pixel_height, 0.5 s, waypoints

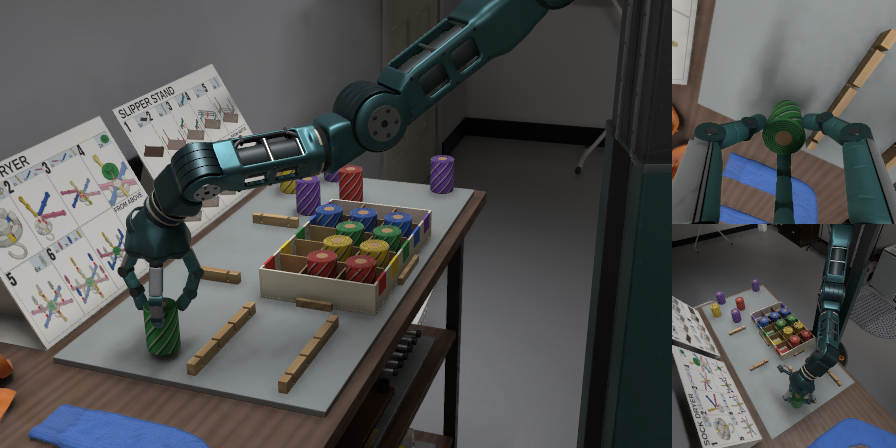R -277 636 1214, -8 100 3, 90 8 -43, 49, tips 0 -32 153, 29 16 152, -28 16 153. Base. Camera 729, -1 39 92, 100 2 0

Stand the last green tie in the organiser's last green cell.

R188251155500505500480t500510496i485492494m516492494 B500500500
